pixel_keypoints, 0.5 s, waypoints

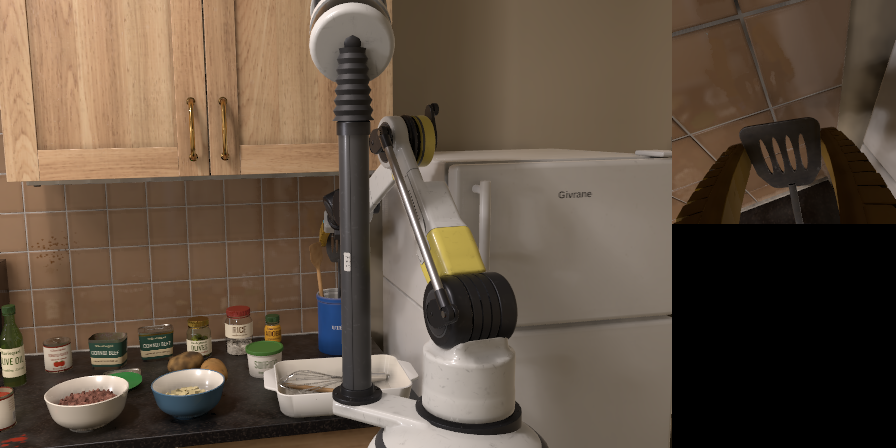R 9 52 1960, -1 41 91, 100 0 2, 74. Camera 625, -2 -99 -15

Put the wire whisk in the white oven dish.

R502501498487526498516526498
